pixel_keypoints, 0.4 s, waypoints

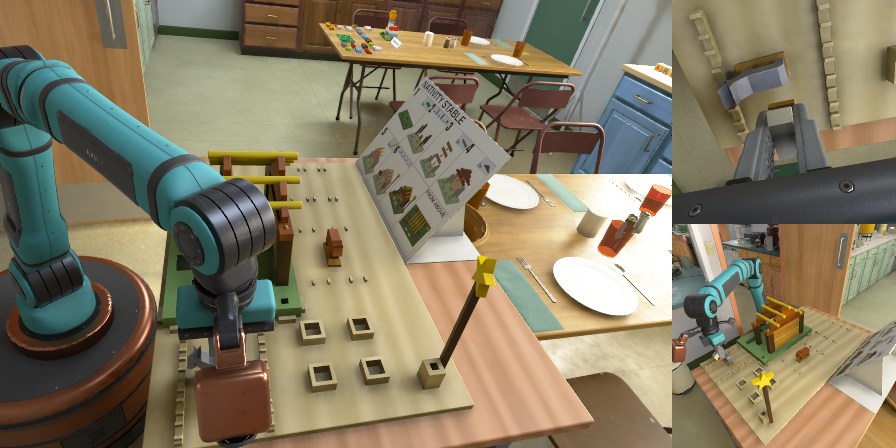R -145 178 583, -13 79 60, 96 -4 26, 17. Base. Camera 1530, 14 -79 -60

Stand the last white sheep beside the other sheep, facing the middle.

R337478567338579563353578555 B500500500
